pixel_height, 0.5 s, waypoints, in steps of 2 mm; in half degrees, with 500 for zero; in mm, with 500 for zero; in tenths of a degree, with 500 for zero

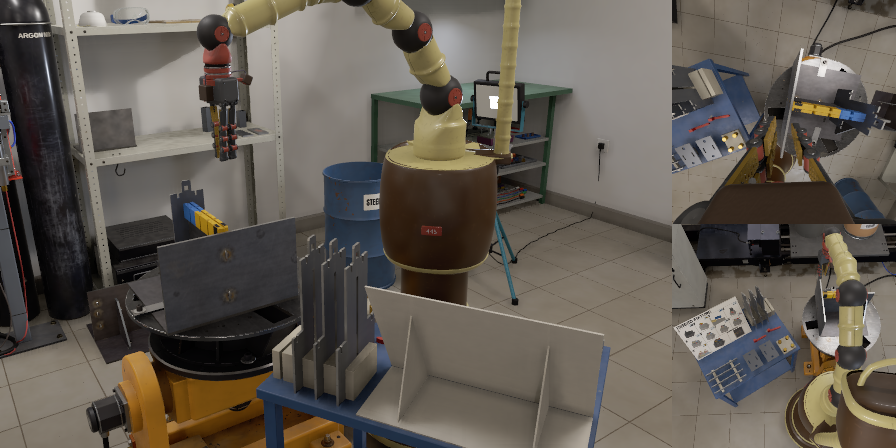R -282 353 1504, -1 100 1, -71 -1 70, 24. Base. Camera 1439, 0 34 94, 100 1 0

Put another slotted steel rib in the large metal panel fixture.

R263178530499478499500 B500500500
